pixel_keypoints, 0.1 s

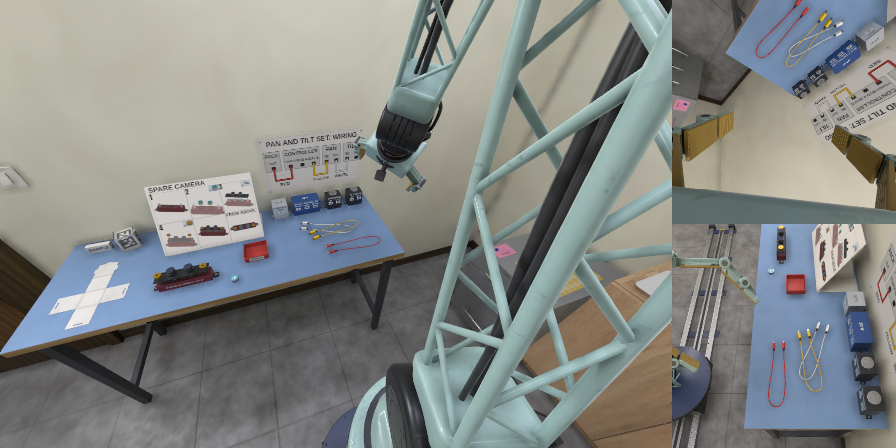R 164 -175 787, 10 4 99, -81 -58 11, 176. Base. Camera 789, 0 -76 -65

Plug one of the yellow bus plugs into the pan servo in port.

R553403498574445499523393498 B483440543
